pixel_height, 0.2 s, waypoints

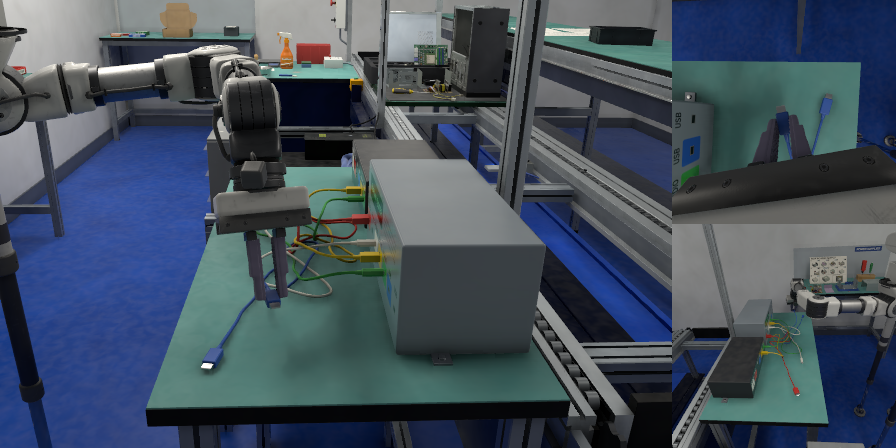R -75 348 654, 13 91 -39, -95 0 -31, 16. Base. Camera 428, 1 37 93, 100 -2 0

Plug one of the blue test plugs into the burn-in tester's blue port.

R277285081500480500484 B500500500
